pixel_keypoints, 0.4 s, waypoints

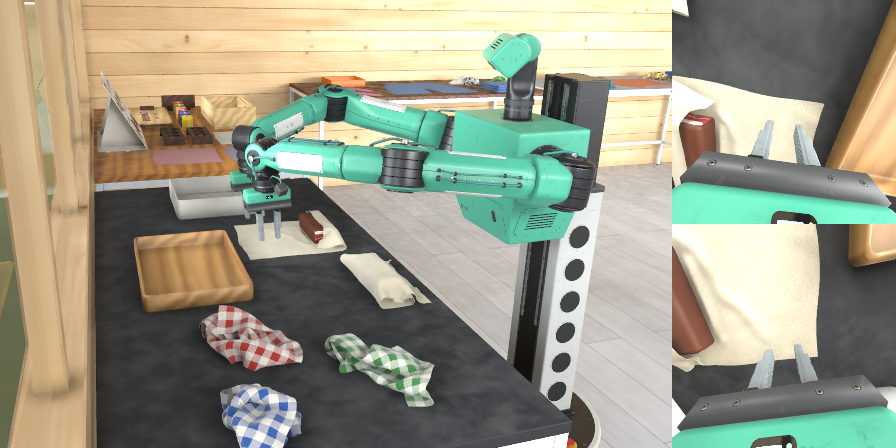R -226 -32 1893, 3 93 35, -95 14 -29, 30. L -168 26 1724, 3 94 35, -95 14 -29, 30. Base. Camera 649, 2 -94 -33

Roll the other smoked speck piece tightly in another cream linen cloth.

R408430500418491499400493498 L421457499413526498432524499 B500500500
